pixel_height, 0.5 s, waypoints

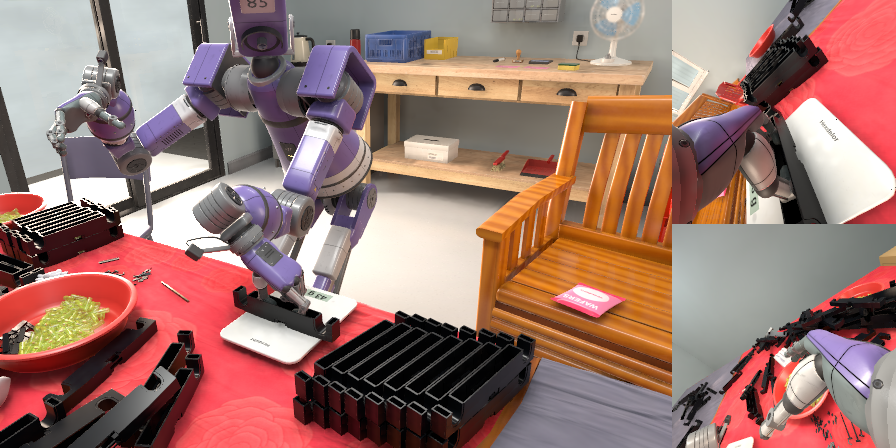R -498 234 1041, 63 38 -68, -75 9 -65, 96, tips 15 -12 123, 21 106 124, 4 106 125, -13 107 122. L -108 522 810, 13 98 17, -84 1 54, 22, tips 16 -21 106, 17 -73 108, 6 -43 70, -10 -41 63. Camera 557, -1 40 92, 100 3 0

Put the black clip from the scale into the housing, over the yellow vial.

R090131323 L284307047500500500501t500500500i500500500m500500503r500500503
